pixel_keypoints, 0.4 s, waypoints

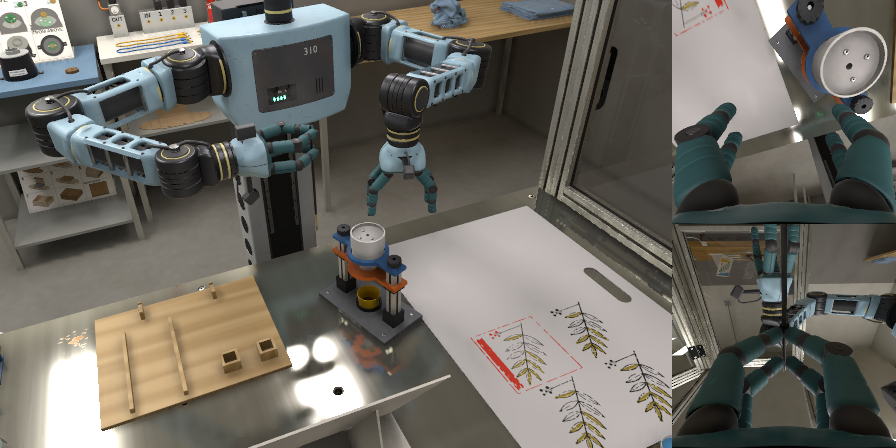R -47 -140 926, 91 -26 33, -41 -51 75, 0, tips 19 -8 131, 19 9 131, -19 8 131, -19 -8 130. L 127 -41 1058, 4 82 57, -100 5 0, 100, tips 18 58 131, 19 -58 131, -19 -57 131, -19 58 131. Base. Camera 794, -4 -82 -57

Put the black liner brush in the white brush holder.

R454386474522365476519360472t500505498i500491496m500493497r500507498 L565385500532470500596465500t500500500i500500500m500500500r500500500 B500500500
